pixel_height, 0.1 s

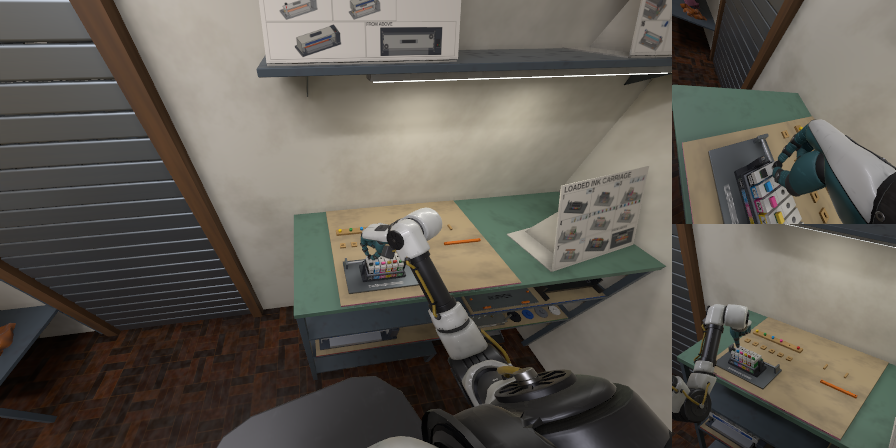R 108 554 442, -3 100 3, -73 -4 68, 2, tips 16 35 124, 16 58 125, 7 45 62, -10 43 56, -22 42 51. Base. Camera 665, 0 69 72, 100 0 0

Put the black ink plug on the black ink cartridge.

R369254108500500500498t501510497i501491497m500500500r500500500l500500500 B500500500
